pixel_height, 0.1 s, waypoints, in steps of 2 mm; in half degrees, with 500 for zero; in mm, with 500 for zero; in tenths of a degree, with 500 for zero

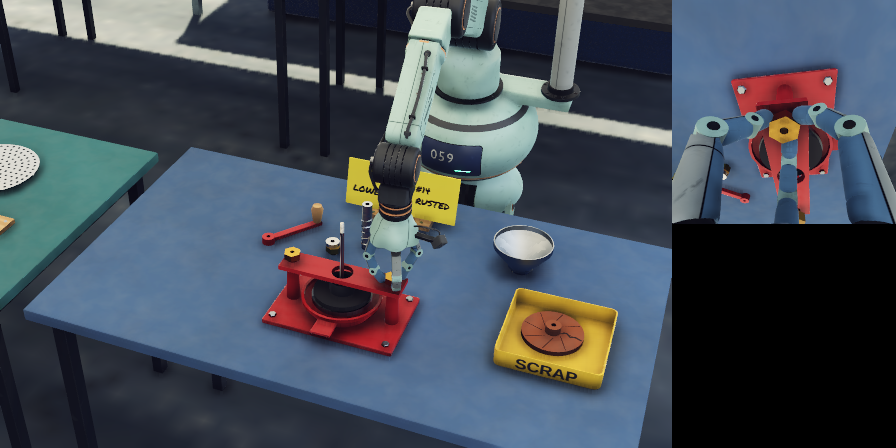R 107 1149 1479, 0 100 1, -85 1 -53, 25, tips 0 -21 145, 20 7 145, -13 15 145. Base. Camera 2047, 0 57 82, 100 0 0

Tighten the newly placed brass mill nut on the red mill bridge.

R392276450499513501485t500527485i462490474m524470475 B500500500
